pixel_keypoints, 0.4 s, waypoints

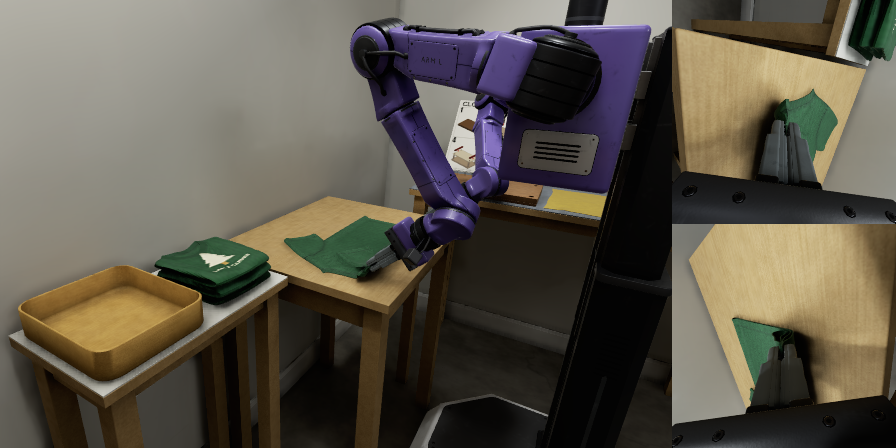R 259 -12 1191, -68 47 57, 54 84 -4, 4. L 86 85 903, -68 47 57, -54 -84 5, 4. Base. Camera 1149, 4 -94 -34

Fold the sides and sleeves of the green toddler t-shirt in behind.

R631476497593499498597509498 L592541495543564496550581496 B500500500
